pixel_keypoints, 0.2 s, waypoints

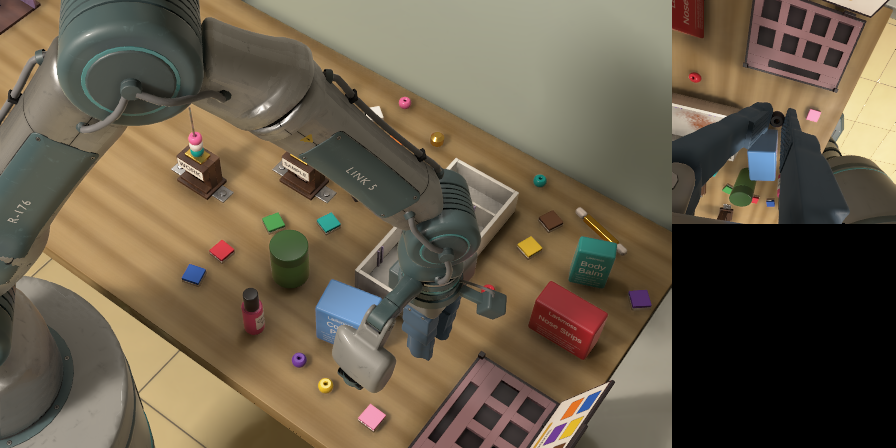R 103 142 1212, 1 59 81, -63 63 -46, 16. Base. Camera 1176, 0 -59 -81

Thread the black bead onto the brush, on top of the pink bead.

R569533488573609488555633490 B500500500
